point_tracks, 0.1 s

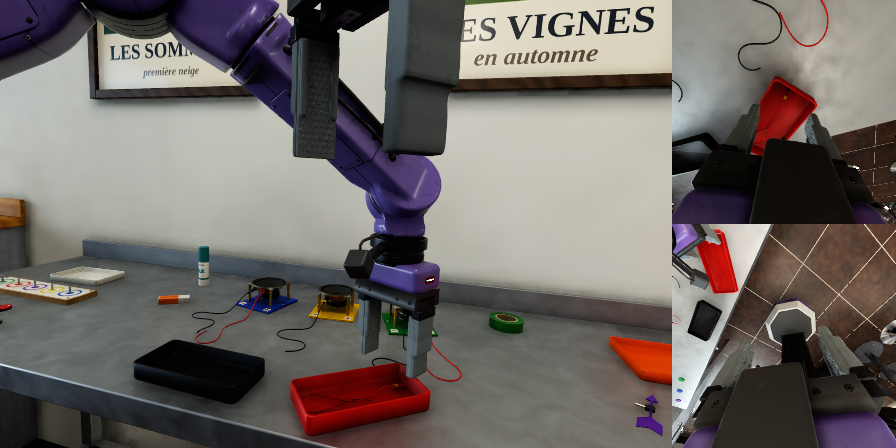R 10 -50 211, -4 99 13, 47 13 -87, 94. L 71 165 482, -4 99 13, 67 12 -73, 66. Camera 283, 4 -99 -13
0: (364.3, -101.5, 0.196)
1: (310.6, 140.1, 0.261)
2: (421.7, 124.7, 0.162)
10: (396.3, 260.2, 0.466)
11: (419.0, 365.4, 0.450)
12: (366.0, 340.2, 0.513)

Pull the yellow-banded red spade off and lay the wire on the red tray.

0: (363.8, -102.0, 0.196)
1: (310.3, 139.9, 0.261)
2: (421.4, 124.4, 0.162)
10: (399.4, 212.9, 0.458)
11: (432.7, 321.9, 0.432)
12: (360.9, 295.8, 0.516)
